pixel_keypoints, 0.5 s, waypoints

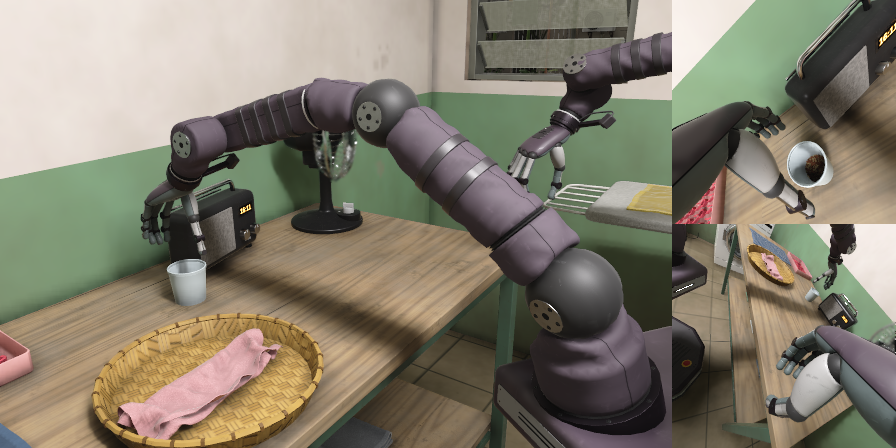R 449 -64 1212, 4 95 32, -97 11 -21, 40, tips 15 14 140, 21 69 141, 4 69 140, -13 70 136, -27 73 121. L -313 38 1125, 3 95 32, 78 18 -60, 112, tips 15 21 138, 21 -105 141, 4 -105 141, -13 -106 136, -28 -105 121. Camera 1339, -3 -95 -32

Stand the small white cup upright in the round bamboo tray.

R706375500712453500690457501t500499500i500501499m499500500r500501500l500499500 L346498527374591525334567526t500500501i500500500m500500500r500500500l500500500
